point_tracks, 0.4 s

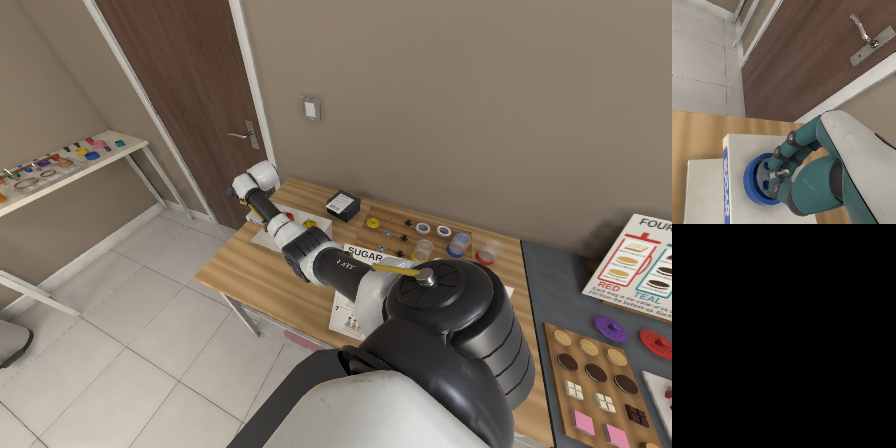R -281 -68 858, 0 68 73, -55 -61 57, 5, tips 14 36 124, 24 56 126, 6 57 125, -10 43 57, -22 42 52. Base. Head -49 47. Camera 757, 0 -68 -73
0: (253.1, 179.5, 0.770)
1: (262.8, 207.2, 0.851)
2: (260.4, 203.5, 0.865)
3: (0.014, 0.036, 0.124)
4: (0.024, 0.056, 0.126)
5: (0.006, 0.057, 0.125)
6: (-0.010, 0.043, 0.057)
7: (-0.022, 0.042, 0.052)
base: (0.000, 0.000, 0.000)
head: (-0.854, 0.818)

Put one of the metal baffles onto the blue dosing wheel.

0: (253.2, 179.6, 0.771)
1: (263.5, 208.4, 0.848)
2: (259.8, 202.5, 0.871)
3: (0.015, 0.028, 0.124)
4: (0.025, 0.066, 0.126)
5: (0.006, 0.066, 0.125)
6: (-0.010, 0.043, 0.059)
7: (-0.022, 0.041, 0.052)
